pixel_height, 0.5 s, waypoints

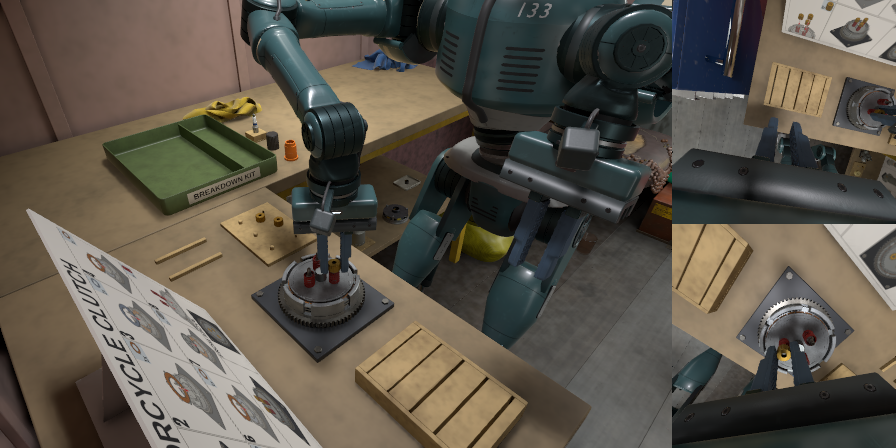R -7 423 488, -1 100 0, -100 -1 -8, 19. L 201 296 343, -19 97 -17, -67 0 74, 18. Base. Camera 515, -1 58 81, 100 1 0

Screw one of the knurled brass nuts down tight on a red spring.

R333262091499627500481 L532259219 B500500500
